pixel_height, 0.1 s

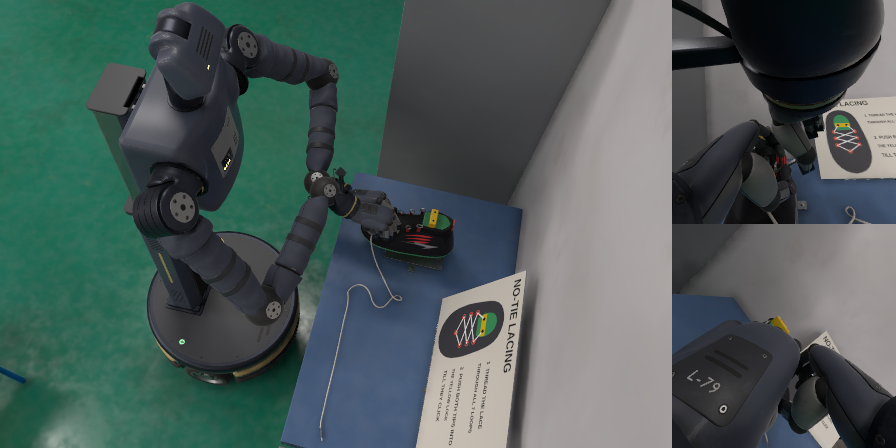R 188 1498 796, 34 88 -32, 93 -37 -3, 0, tips 17 39 106, 19 52 108, 7 46 62, -10 43 56, -22 42 51. L 188 1501 822, 56 53 -64, -75 65 -13, 5, tips 18 -32 107, 18 -61 108, 6 -43 74, -10 -40 66, -22 -39 60. Base. Camera 1637, 3 87 49, 100 -4 0

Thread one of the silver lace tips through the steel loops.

R387239142500500500500t503508496i502491493r500500500l500500500 L388232136500500500501t500501500i500501500m500500500r500500499l500500500 B500500500
